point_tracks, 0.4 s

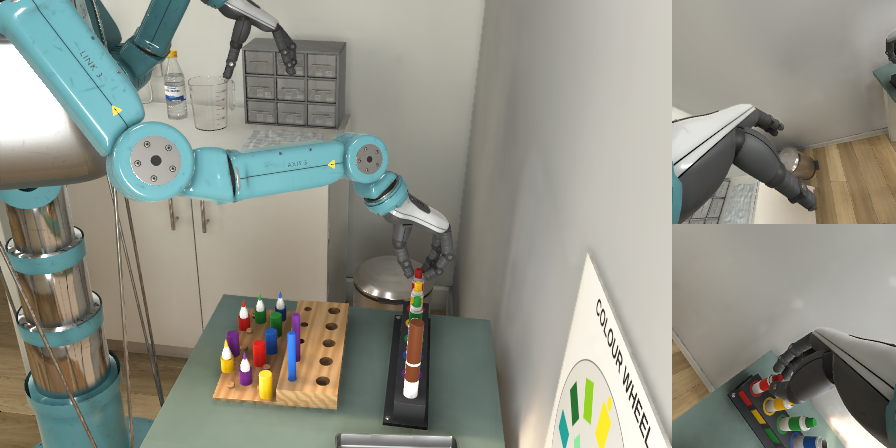R 128 70 1012, -2 89 45, 99 -4 12, 13, tips 15 33 124, 24 61 125, 6 61 125. L -139 -281 1191, -2 89 45, -94 13 -30, 96, tips 15 12 123, 21 -106 124, 4 -106 125. Base. Camera 630, 2 -89 -45
0: (423.5, 198.0, 0.958)
1: (407.2, 268.7, 1.011)
2: (427.9, 267.7, 1.014)
3: (0.015, 0.033, 0.124)
4: (0.024, 0.061, 0.125)
5: (0.006, 0.061, 0.125)
10: (256.3, 0.5, 1.137)
11: (227.2, 71.2, 1.173)
12: (289.3, 67.2, 1.209)
13: (0.015, 0.012, 0.123)
14: (0.021, -0.106, 0.124)
15: (0.004, -0.106, 0.125)
base: (0.000, 0.000, 0.000)

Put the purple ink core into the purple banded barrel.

0: (413.9, 185.7, 0.937)
1: (394.6, 258.6, 0.990)
2: (422.2, 257.4, 0.994)
3: (0.015, 0.028, 0.124)
4: (0.024, 0.065, 0.125)
5: (0.006, 0.065, 0.126)
